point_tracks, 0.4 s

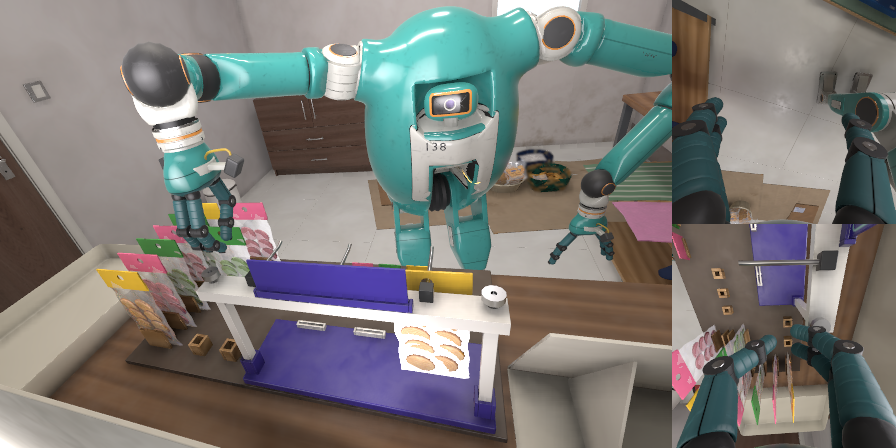R -181 21 524, 16 86 48, -28 51 -82, 15, tips 0 -17 145, 12 15 147, -12 15 146. L 706 95 980, 17 84 52, -98 14 11, 126, tips 0 75 145, 12 -74 147, -12 -74 147. Base. Camera 1298, -18 -84 -52
0: (190.0, 163.5, 0.466)
1: (224.4, 230.9, 0.538)
2: (211.8, 243.2, 0.509)
3: (0.000, -0.017, 0.145)
4: (0.012, 0.015, 0.147)
5: (-0.012, 0.015, 0.146)
10: (587.7, 220.8, 0.918)
11: (552.2, 258.8, 0.988)
12: (605.8, 252.4, 0.972)
13: (0.000, 0.075, 0.145)
14: (0.012, -0.074, 0.147)
15: (-0.012, -0.074, 0.147)
base: (0.000, 0.000, 0.000)

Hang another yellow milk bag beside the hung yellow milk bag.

0: (136.9, 169.5, 0.498)
1: (175.3, 233.2, 0.568)
2: (160.5, 244.5, 0.540)
